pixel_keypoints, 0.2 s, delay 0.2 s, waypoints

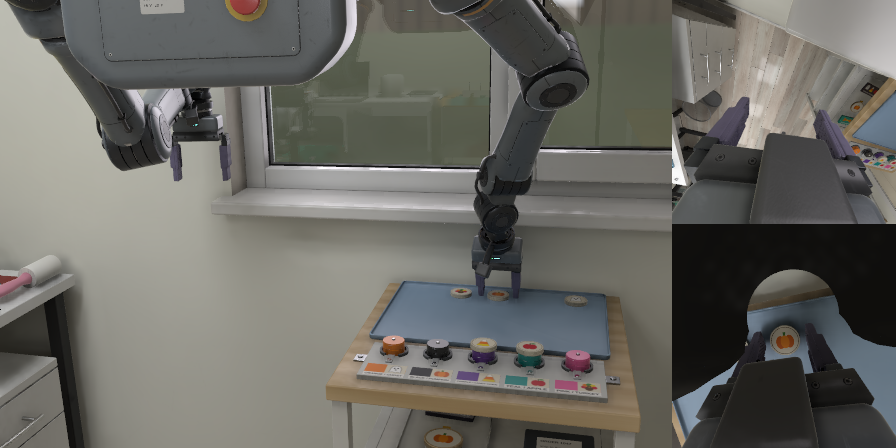R 333 132 1585, 16 76 63, 95 4 -30, 58. L -281 -104 1622, 4 96 27, 99 0 -13, 94. Base. Camera 586, -4 -96 -27

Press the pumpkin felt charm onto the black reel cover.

R659530500646594498675596502 L361339500 B500500500
